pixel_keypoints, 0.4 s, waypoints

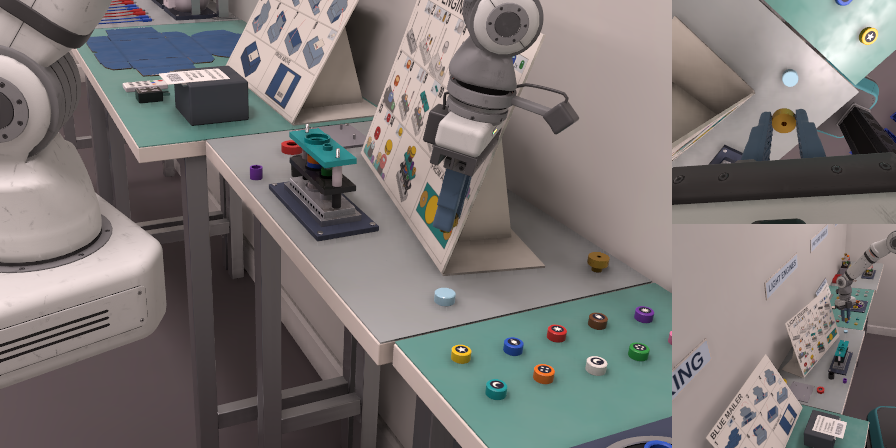R 125 -12 918, -17 87 47, -39 38 -84, 24. Base. Camera 481, 2 -91 -42

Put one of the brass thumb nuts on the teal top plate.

R556237602538374588535389594 B500500500
